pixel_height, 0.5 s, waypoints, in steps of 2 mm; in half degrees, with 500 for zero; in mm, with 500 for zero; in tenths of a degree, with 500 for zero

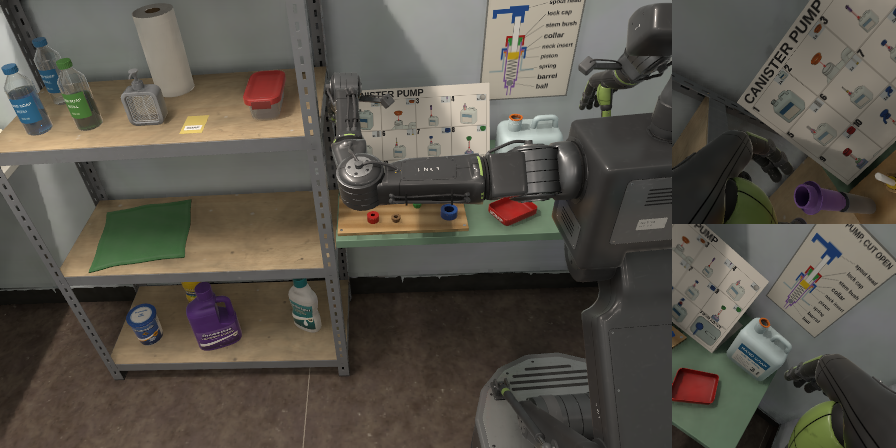R 522 663 1086, 0 100 0, -3 0 100, 96, tips 15 -12 123, 21 106 124, 4 106 125, -13 107 122, -28 104 102. L -42 772 1263, -21 98 2, -12 0 -99, 45, tips 15 -17 124, 24 -76 125, 6 -77 125, -10 -40 66, -22 -39 60. Base. Camera 1742, -6 65 76, 100 9 0

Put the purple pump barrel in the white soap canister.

R594116539500500500500t500500500 L346143473501500499472t500486500i500516500m500516500r500500500l500500500 B500500500
